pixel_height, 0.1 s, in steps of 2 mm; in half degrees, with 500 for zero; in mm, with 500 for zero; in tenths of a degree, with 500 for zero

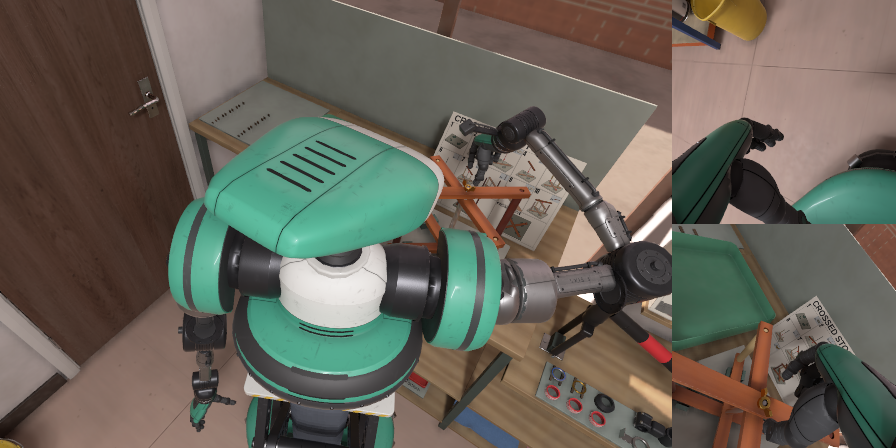R 382 644 755, -1 100 -8, 5 8 100, 34, tips 15 15 125, 15 83 125, 6 44 74, -10 41 66, -21 39 59. L -303 1384 400, 47 88 -1, 84 -45 29, 96, tips 15 12 123, 21 -106 124, 4 -106 125, -13 -107 122, -28 -104 102. Base. Camera 1829, 4 75 66, 100 -6 0

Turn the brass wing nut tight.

R472172591501458499487t500509500i500488500m500500500r500500500l500500500 L216409222
